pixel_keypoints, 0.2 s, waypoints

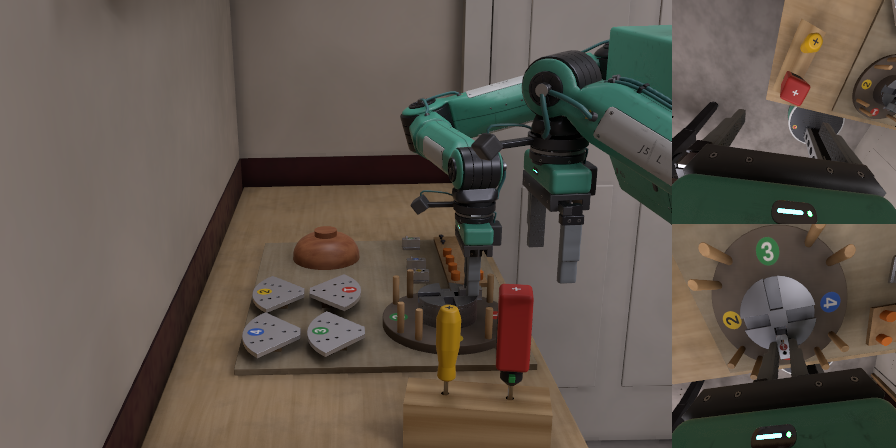R 233 106 1381, 2 95 32, 1 -32 95, 16. L 263 37 987, 2 95 32, -6 -32 94, 110. Base. Camera 635, -2 -95 -32

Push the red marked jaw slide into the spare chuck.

R632490500630592505629586495 L718402500696517500729573500 B500500500
